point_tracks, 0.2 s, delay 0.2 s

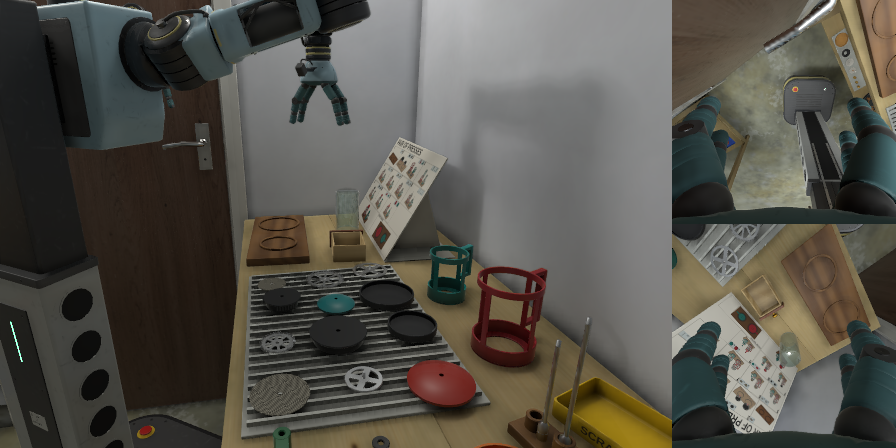R -41 -261 1051, 1 95 32, -89 -14 43, 112, tips 19 -66 131, 19 66 131, -19 66 131, -19 -66 131. L -534 -343 1210, 1 95 31, 91 12 -40, 112, tips 19 66 131, 19 -66 131, -19 -66 131, -19 66 131. Base. Camera 1201, -1 -95 -32
0: (317.5, 65.8, 1.013)
1: (342.5, 118.4, 1.022)
2: (295.9, 116.7, 1.079)
3: (0.019, -0.066, 0.131)
4: (0.019, 0.066, 0.131)
5: (-0.019, 0.066, 0.131)
6: (-0.019, -0.066, 0.131)
10: (141.1, 57.1, 1.172)
11: (164.9, 102.6, 1.184)
12: (130.8, 102.1, 1.236)
13: (0.019, 0.066, 0.131)
14: (0.019, -0.066, 0.131)
15: (-0.019, -0.066, 0.131)
16: (-0.019, 0.066, 0.131)
base: (0.000, 0.000, 0.000)

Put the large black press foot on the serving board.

0: (333.5, 100.2, 0.966)
1: (359.1, 155.1, 0.972)
2: (310.5, 151.3, 1.034)
10: (141.2, 57.0, 1.172)
11: (165.0, 102.5, 1.184)
12: (130.9, 102.0, 1.235)
